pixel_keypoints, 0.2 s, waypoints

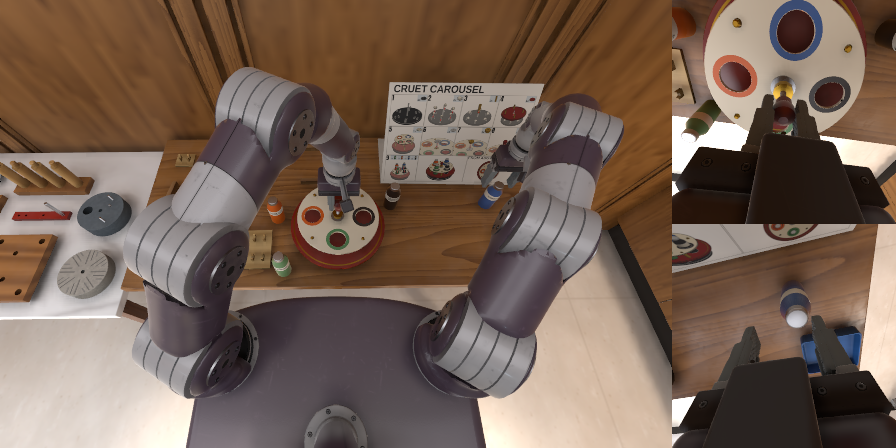R 450 -118 867, 0 47 88, 100 3 -1, 62. L 6 -51 802, 0 47 88, 100 1 0, 25. Base. Head 0 62. Camera 840, 0 -47 -88

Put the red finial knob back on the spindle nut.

R688391505651435504681435505 L502427500508469500494469500 B500500500
